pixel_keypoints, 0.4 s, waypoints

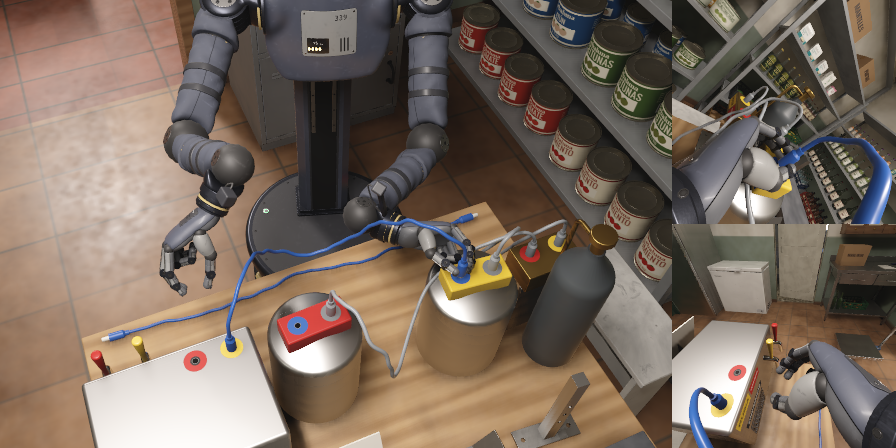R -249 106 1262, 14 94 32, -98 18 -12, 28, tips 15 25 124, 24 68 125, 6 68 125, -10 40 66, -21 39 59. L 228 78 1314, 43 72 -54, -90 34 -26, 12, tips 16 -33 124, 24 -60 125, 5 -59 125, -10 -43 56, -21 -42 51. Base. Camera 2165, 1 -60 -80

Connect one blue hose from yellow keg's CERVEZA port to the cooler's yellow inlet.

R345494500374585500344594500t500499500i501500500m500500500r500500500l500500499 L590490498613566498631556499t499505500i499494500m501494500r500502509l501502508 B500500500
